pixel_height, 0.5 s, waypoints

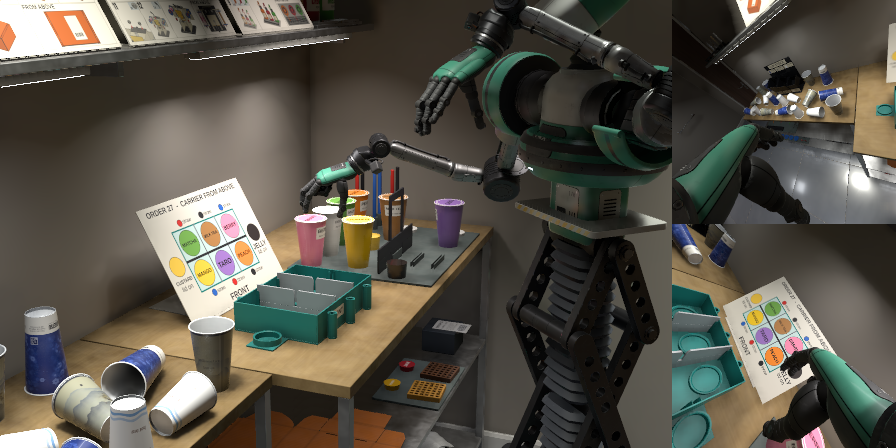R -38 545 2149, -24 96 13, -96 -22 -15, 76, tips 15 1 124, 24 92 126, 6 92 125, -9 40 66, -21 39 60. L 196 224 1477, 0 100 0, 93 0 37, 96, tips 15 12 123, 21 -106 124, 4 -106 125, -13 -107 122, -28 -104 102. Base. Camera 754, 0 26 97, 100 1 0

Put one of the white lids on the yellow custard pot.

R346188231510564504501t500500500i500500500m500500500r500500500l500500500 L450124530 B500500500
